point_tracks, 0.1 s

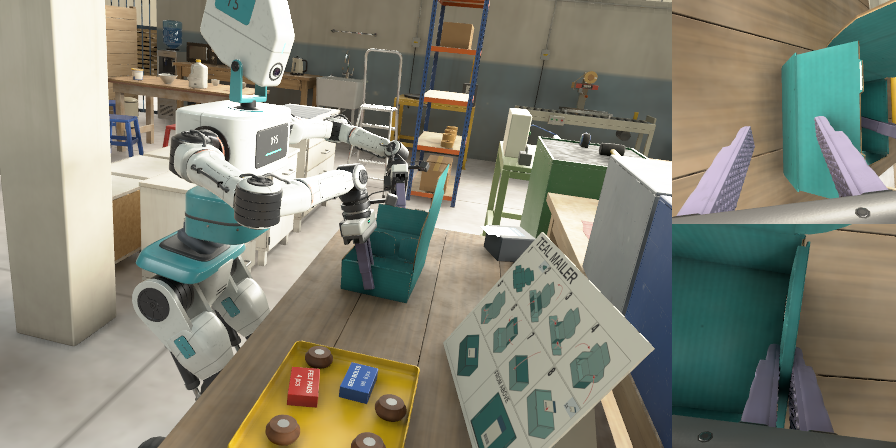R 81 141 1329, 18 96 23, -31 28 -91, 10. L 190 -3 1621, -1 87 -50, -2 -50 -86, 64. Base. Camera 579, 9 -94 -32
0: (360.2, 234.0, 1.301)
1: (370.2, 279.3, 1.343)
2: (367.1, 283.9, 1.316)
10: (397.8, 187.8, 1.682)
11: (401.1, 214.6, 1.585)
12: (398.7, 228.9, 1.658)
base: (0.000, 0.000, 0.000)

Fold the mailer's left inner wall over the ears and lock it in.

0: (360.3, 234.6, 1.302)
1: (370.2, 279.9, 1.343)
2: (367.2, 284.4, 1.317)
10: (399.1, 187.1, 1.649)
11: (398.9, 214.5, 1.554)
12: (398.1, 229.1, 1.626)
